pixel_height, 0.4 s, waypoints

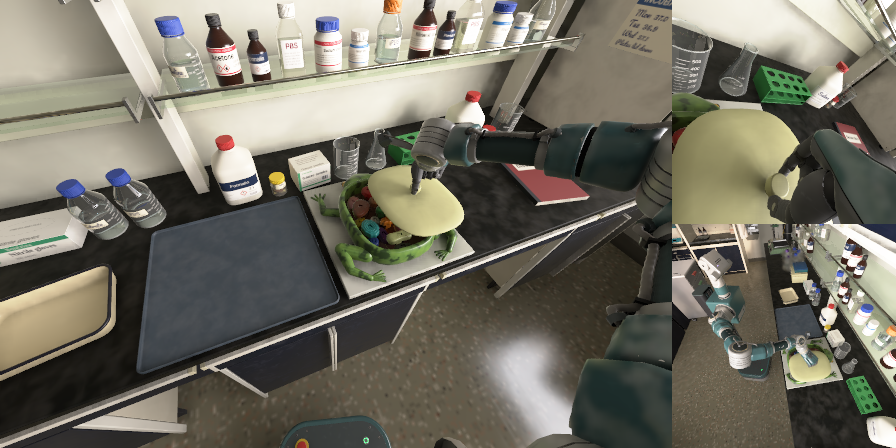R 219 465 534, 1 100 0, 42 -1 91, 12, tips 15 28 124, 16 65 125, 7 45 63, -10 42 56, -22 41 51. Base. Head -5 49. Camera 604, 0 76 65, 100 0 0

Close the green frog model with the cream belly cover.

R391190136499500500488t502516495i502483495m500500500r500500500l500500500
